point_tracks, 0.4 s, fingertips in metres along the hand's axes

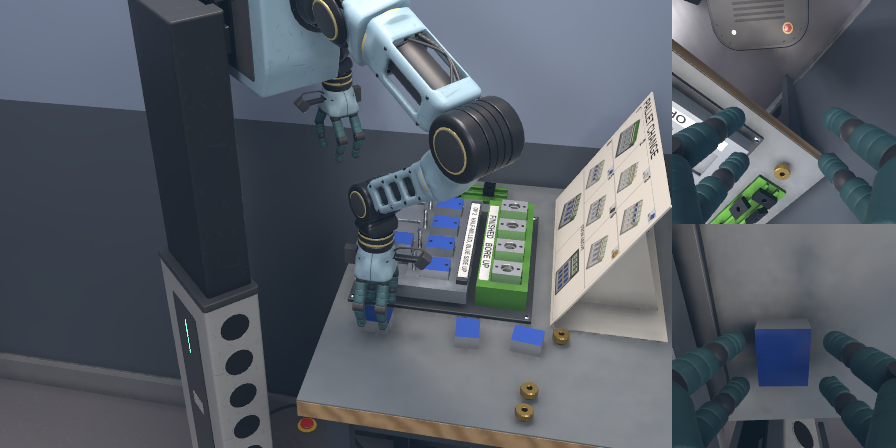R 70 144 1466, 3 84 54, -26 53 -81, 52, tips 19 -34 131, 19 34 131, -19 34 131, -19 -34 131. L 7 -157 1733, 3 84 55, -45 -48 75, 52, tips 19 34 131, 19 -34 131, -19 -34 131, -19 34 131. Base. Camera 922, -3 -84 -55
0: (375.3, 249.5, 1.401)
1: (380.3, 294.4, 1.495)
2: (371.1, 320.0, 1.438)
3 thumb: (0.019, -0.034, 0.131)
4 index: (0.019, 0.034, 0.131)
5 middle: (-0.019, 0.034, 0.131)
6 ring: (-0.019, -0.034, 0.131)
10: (336.5, 91.1, 1.667)
11: (330.4, 138.5, 1.760)
12: (346.5, 152.9, 1.706)
13 thumb: (0.019, 0.034, 0.131)
14 index: (0.019, -0.034, 0.131)
15 middle: (-0.019, -0.034, 0.131)
16 ring: (-0.019, 0.034, 0.131)
base: (0.000, 0.000, 0.000)

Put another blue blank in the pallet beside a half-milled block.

0: (375.2, 256.1, 1.409)
1: (380.1, 300.4, 1.503)
2: (370.9, 326.1, 1.445)
10: (336.7, 91.1, 1.667)
11: (330.6, 138.6, 1.760)
12: (346.6, 152.9, 1.706)
base: (0.000, 0.000, 0.001)
